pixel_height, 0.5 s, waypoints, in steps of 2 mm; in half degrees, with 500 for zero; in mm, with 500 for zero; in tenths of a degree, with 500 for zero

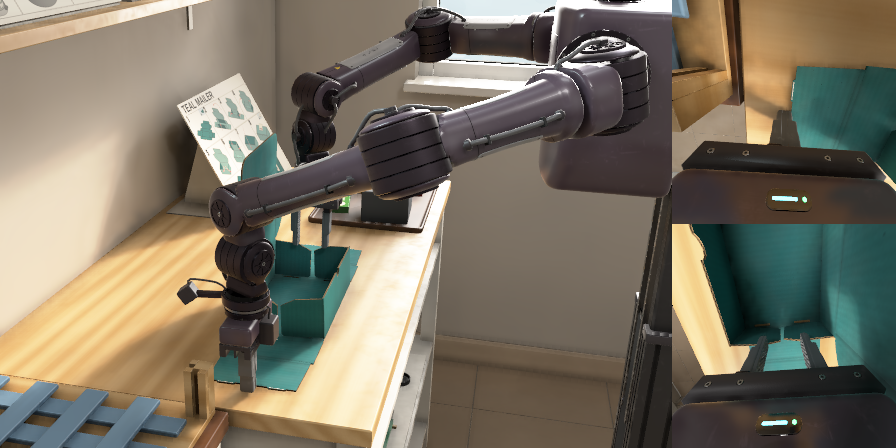R -38 589 1439, -2 100 -4, -98 -1 21, 46. L -120 662 1042, 0 100 0, 21 0 98, 0. Base. Camera 1534, 1 36 93, 100 -2 0

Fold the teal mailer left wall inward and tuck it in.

R311242469500500499499 L248373442500500500500 B500500500
